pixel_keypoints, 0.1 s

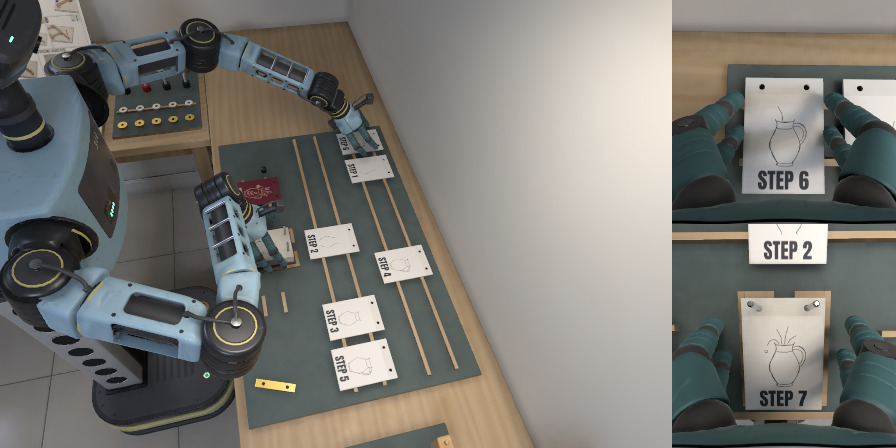R -151 43 1018, 34 46 82, 23 80 -55, 112, tips 19 -64 131, 19 64 131, -19 64 131, -19 -64 131. L 82 -249 1254, 52 38 77, 23 80 -55, 73, tips 19 45 132, 19 -45 131, -19 -48 131, -19 48 131. Base. Camera 1711, 5 -57 -82

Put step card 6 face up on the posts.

R408487494431493491438556497t500509500i500492500m500491500r500509500 L506332497532387496523350499t500500500i500499500m500507500r500493500 B500500500
